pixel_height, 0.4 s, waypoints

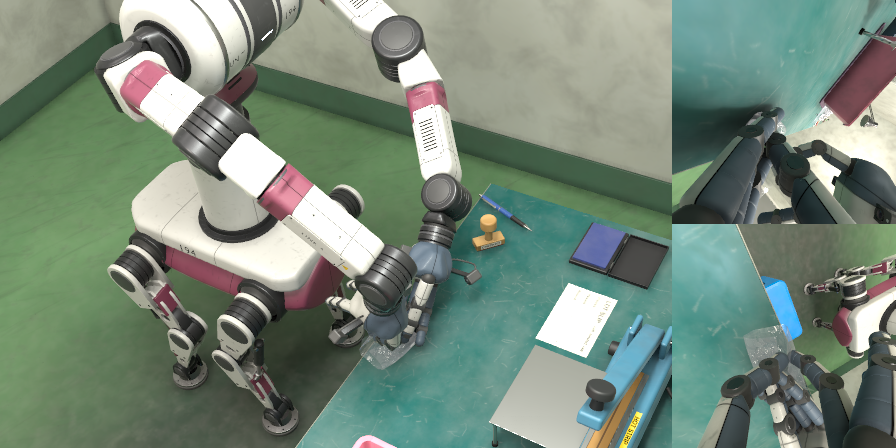R -75 1218 995, -13 94 31, -61 -32 73, 0, tips 0 -4 145, 23 94 136, 0 12 151, -23 95 135. L -19 1230 1013, -34 53 -77, 23 -75 -62, 0, tips 0 -16 145, 23 -9 155, 0 -25 158, -23 -10 155. Camera 1268, -8 69 72, 99 12 0

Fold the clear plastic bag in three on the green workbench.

R378335050500500500500t500502499i500500500m500486494r500500500 L410327037t500481488i500500500m499551481r500501500
